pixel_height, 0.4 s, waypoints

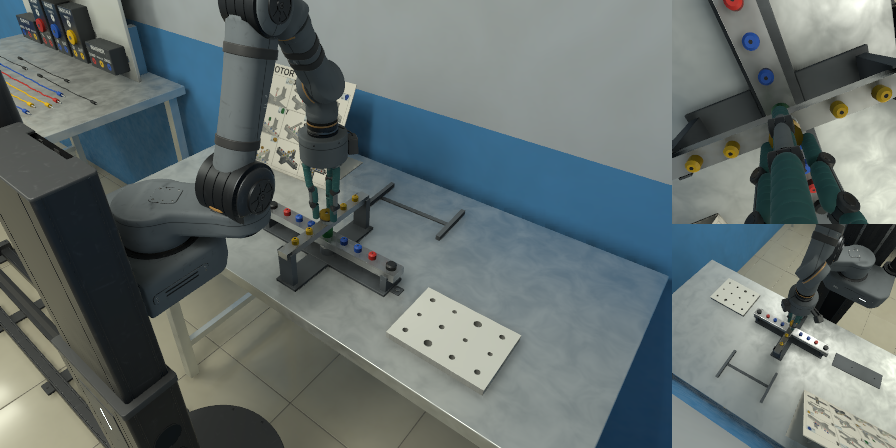R -28 652 900, 2 100 -1, -31 -1 -95, 31. Base. Camera 777, -1 61 79, 100 1 0

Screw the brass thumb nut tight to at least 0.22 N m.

R326210126500510500489 B500499500
